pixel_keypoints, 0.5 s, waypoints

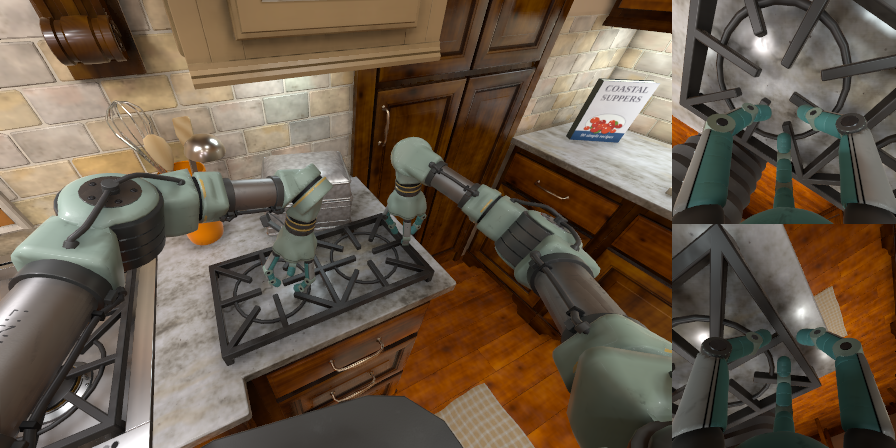R 184 26 759, 11 71 70, 81 34 -47, 34, tips 0 -25 146, 22 13 147, -21 12 147. L -108 126 639, -23 80 55, 8 -55 83, 35, tips 0 26 147, 22 -12 147, -22 -13 147. Base. Head -14 41. Camera 591, 0 -75 -66

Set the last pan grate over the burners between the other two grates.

R569462499t500500500i500500500m500500500 L457512535453556536448584531t500501500i500500500m500500500 B500500500
